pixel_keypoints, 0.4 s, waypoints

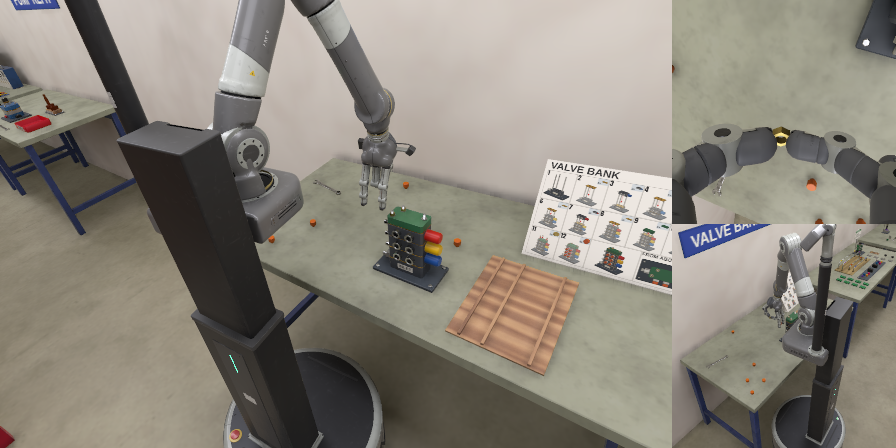R 150 -138 1238, 18 60 78, -41 76 -49, 6, tips 0 -17 158, 30 95 176, 0 12 160, -30 95 176. Base. Camera 860, -12 -80 -59

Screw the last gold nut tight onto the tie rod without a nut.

R557398446561440446557444453t500505497i500500500m500493496r500501500
